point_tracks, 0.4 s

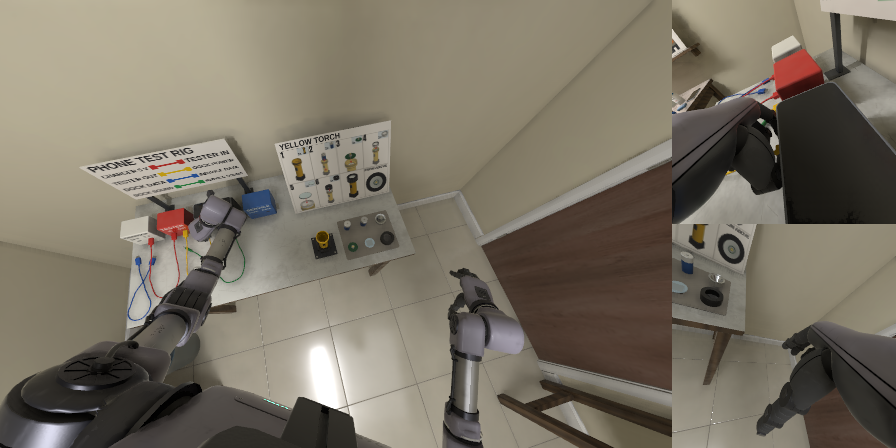R 376 215 715, 0 36 93, 30 -89 35, 96, tips 15 -12 123, 26 105 124, 5 106 125, -16 106 122, -40 102 103. L -505 22 896, -8 21 97, 90 -41 17, 3, tips 13 -34 108, 22 -59 110, 5 -45 63, -12 -43 55, -28 -41 51. Base. Head 17 69. Camera 876, 0 -36 -93
0: (474.8, 286.4, 0.604)
1: (450.8, 308.8, 0.695)
2: (454.9, 272.6, 0.736)
3: (0.015, -0.012, 0.123)
4: (0.026, 0.105, 0.124)
5: (0.005, 0.106, 0.125)
6: (-0.016, 0.106, 0.122)
7: (-0.040, 0.102, 0.103)
10: (192.8, 222.1, 0.780)
11: (211.7, 227.4, 0.898)
12: (206.0, 229.8, 0.895)
13: (0.013, -0.034, 0.108)
14: (0.022, -0.059, 0.110)
15: (0.005, -0.045, 0.063)
16: (-0.012, -0.043, 0.055)
17: (-0.028, -0.041, 0.051)
base: (0.000, 0.000, 0.000)
head: (0.300, 1.198)

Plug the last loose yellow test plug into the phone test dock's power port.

0: (475.1, 286.2, 0.603)
1: (451.1, 308.6, 0.695)
2: (455.1, 272.5, 0.735)
10: (193.0, 222.5, 0.779)
11: (211.5, 227.9, 0.898)
12: (206.6, 229.9, 0.894)
13: (0.021, -0.051, 0.099)
14: (0.021, -0.040, 0.095)
